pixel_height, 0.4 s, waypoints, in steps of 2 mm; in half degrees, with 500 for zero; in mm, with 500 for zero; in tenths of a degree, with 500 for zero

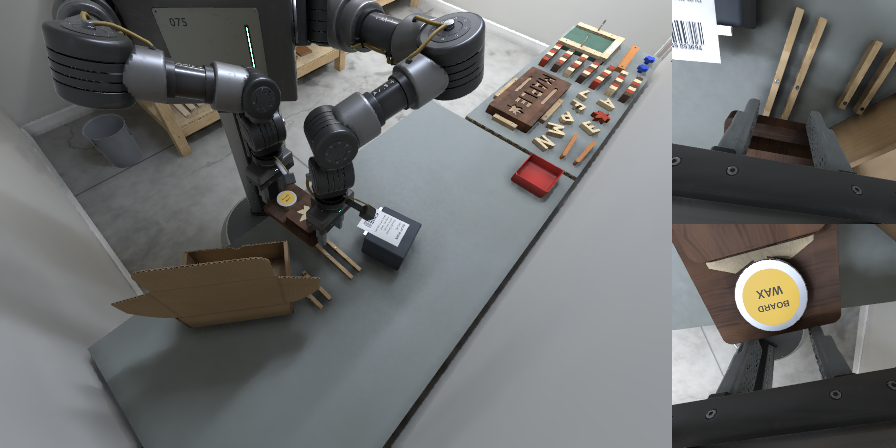R -135 636 500, -2 100 1, -63 -1 -78, 50. L 12 634 381, 2 100 -2, -63 0 -78, 50. Base. Camera 1594, 3 84 54, 100 -4 0

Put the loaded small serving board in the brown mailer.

R257199491500476497500 L319228491502476502499 B500500500
